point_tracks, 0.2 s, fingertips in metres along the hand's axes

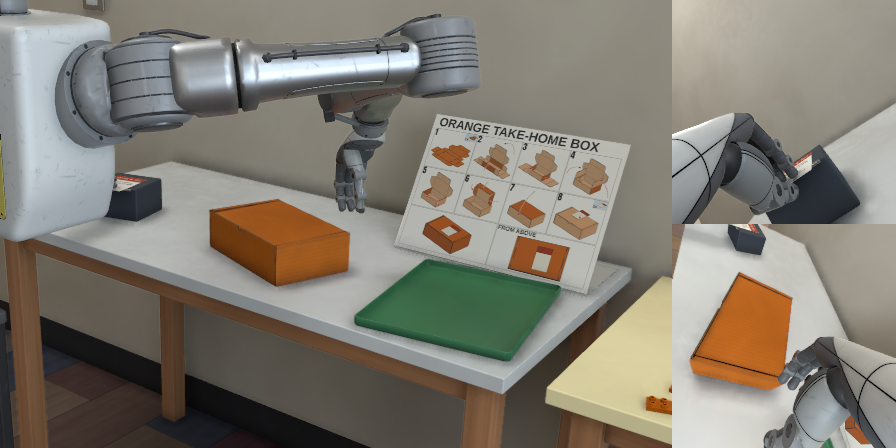R 30 -37 1678, 2 100 7, -27 -6 96, 59, tips 12 13 134, 25 88 135, 7 89 135, -12 89 131. L -500 -83 1991, 22 45 86, -27 88 -39, 5, tips 16 -38 135, 25 -57 136, 7 -60 135, -11 -55 131. Base. Camera 1394, 4 -95 -31
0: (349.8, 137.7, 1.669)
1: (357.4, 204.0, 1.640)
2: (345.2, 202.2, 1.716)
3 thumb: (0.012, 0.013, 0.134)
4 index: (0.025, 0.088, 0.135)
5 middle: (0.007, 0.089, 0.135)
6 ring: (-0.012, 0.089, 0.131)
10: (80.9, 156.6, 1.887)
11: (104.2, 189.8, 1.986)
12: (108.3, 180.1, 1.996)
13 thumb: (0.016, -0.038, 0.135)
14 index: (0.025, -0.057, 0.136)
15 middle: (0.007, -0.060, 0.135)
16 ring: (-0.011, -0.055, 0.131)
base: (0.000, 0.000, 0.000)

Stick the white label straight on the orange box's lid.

0: (349.7, 137.6, 1.670)
1: (357.4, 203.9, 1.640)
2: (345.1, 202.1, 1.716)
6 ring: (-0.012, 0.089, 0.132)
10: (81.6, 149.7, 1.887)
11: (105.3, 182.7, 1.986)
12: (108.6, 174.8, 1.994)
13 thumb: (0.017, -0.049, 0.132)
14 index: (0.024, -0.051, 0.134)
15 middle: (0.006, -0.056, 0.134)
16 ring: (-0.011, -0.054, 0.131)
